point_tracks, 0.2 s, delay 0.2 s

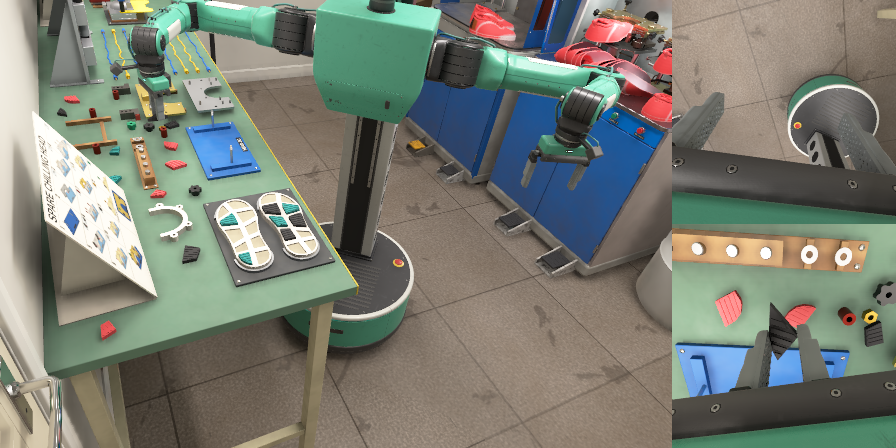R -517 -322 1427, -10 77 64, -62 -55 57, 25. L 529 -102 1222, -9 77 64, -100 -5 -8, 110. Base. Camera 1700, 9 -77 -63
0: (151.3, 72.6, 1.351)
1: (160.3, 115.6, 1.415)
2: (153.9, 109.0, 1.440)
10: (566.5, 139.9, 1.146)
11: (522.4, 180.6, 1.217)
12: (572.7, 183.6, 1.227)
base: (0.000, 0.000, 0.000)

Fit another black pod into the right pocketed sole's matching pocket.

0: (182.3, 86.4, 1.303)
1: (192.1, 128.3, 1.375)
2: (182.0, 125.4, 1.383)
10: (566.6, 139.9, 1.146)
11: (522.5, 180.5, 1.217)
12: (572.7, 183.6, 1.227)
